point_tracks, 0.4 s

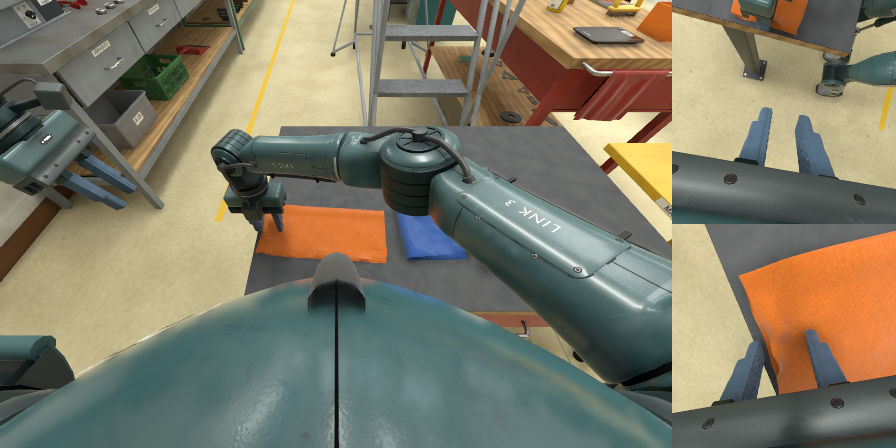R -159 4 591, 5 59 81, 100 1 -6, 43. L -357 -49 415, 42 53 74, 1 81 -58, 26. Base. Head 0 54. Camera 1299, 0 -58 -81
0: (251.7, 188.9, 0.495)
1: (254.5, 224.4, 0.593)
2: (280.8, 224.7, 0.589)
10: (22.3, 136.9, 0.326)
11: (112.5, 204.0, 0.402)
12: (126.1, 183.5, 0.428)
base: (0.000, 0.000, 0.000)
head: (0.001, 0.950)

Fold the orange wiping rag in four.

0: (252.4, 190.8, 0.499)
1: (255.3, 225.7, 0.598)
2: (281.4, 225.9, 0.594)
10: (22.4, 136.8, 0.326)
11: (112.6, 203.9, 0.402)
12: (126.2, 183.4, 0.428)
